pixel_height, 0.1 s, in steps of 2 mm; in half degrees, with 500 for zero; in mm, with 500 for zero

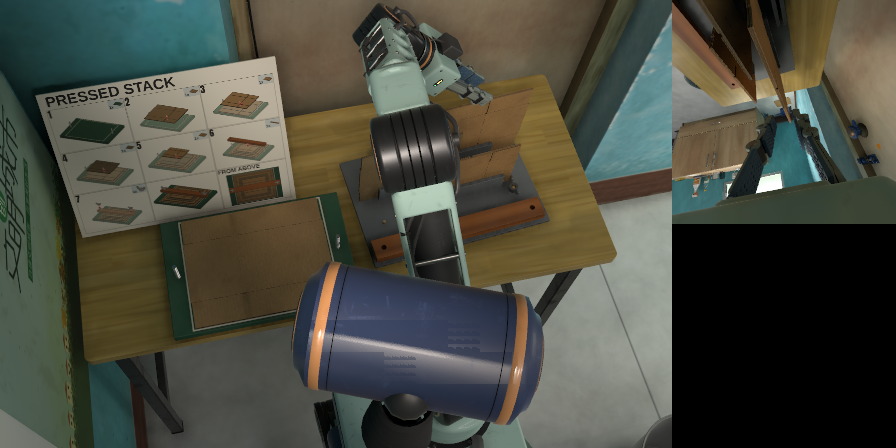R 255 1165 862, 65 74 18, -27 0 96, 30. Camera 2163, 0 89 45, 100 0 0

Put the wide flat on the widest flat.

R475090493
